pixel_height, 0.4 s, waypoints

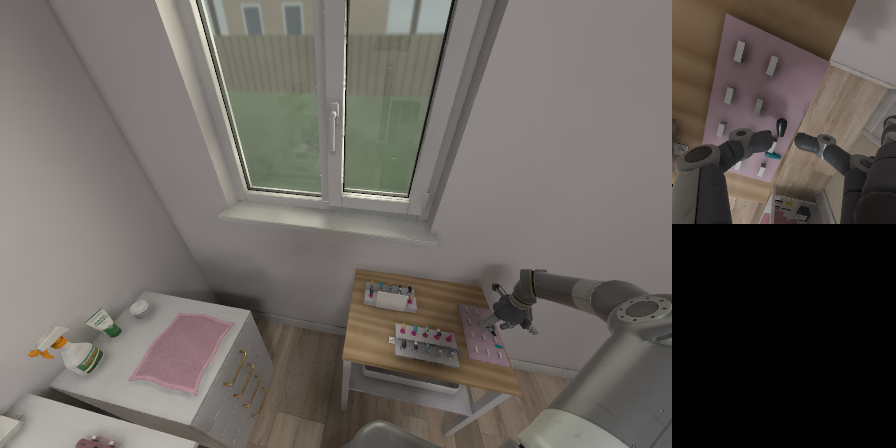R 622 851 434, 1 100 0, 100 -1 10, 25, tips 0 -25 158, 30 125 157, 0 23 161, -30 122 159. Base. Camera 890, 0 62 79, 100 0 0

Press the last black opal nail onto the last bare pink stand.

R494328029500500500490t500505500i500499501m500494500r500502498 B500500500
